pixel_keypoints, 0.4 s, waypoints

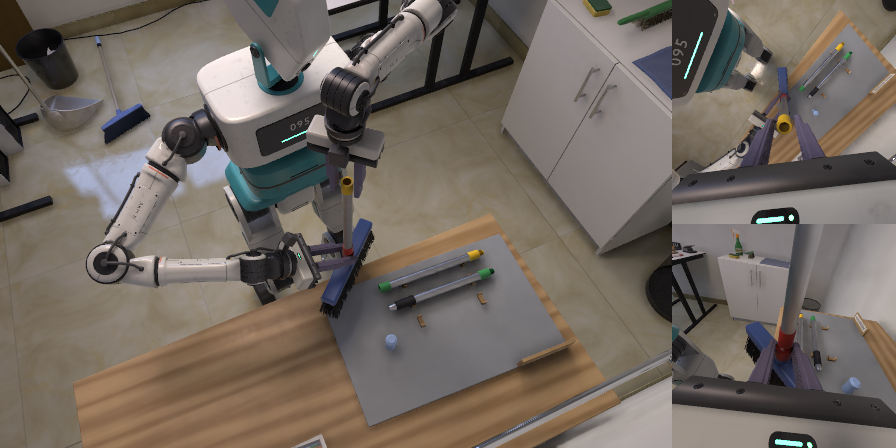R 31 74 1258, 83 -10 55, 41 79 -47, 29. L 20 -74 995, 3 50 87, 94 28 -19, 38. Base. Camera 1309, -3 -50 -87

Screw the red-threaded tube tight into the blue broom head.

R470552500509538494513548505 L508386500521432514497453487 B500500500
